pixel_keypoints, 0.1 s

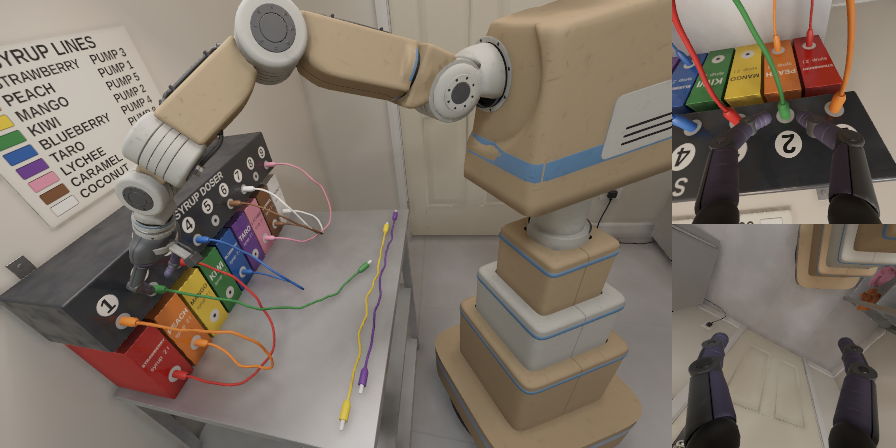R 750 -425 870, 22 79 57, -94 32 -8, 126, tips 0 -74 146, 0 74 147. L -337 107 591, -32 69 65, -34 55 -76, 29, tips 0 23 146, 0 -23 147. Base. Camera 609, -22 -79 -57

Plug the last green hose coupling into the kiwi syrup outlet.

R776200500786263500741285500 L319502443312584450340552464t500506500i500493500
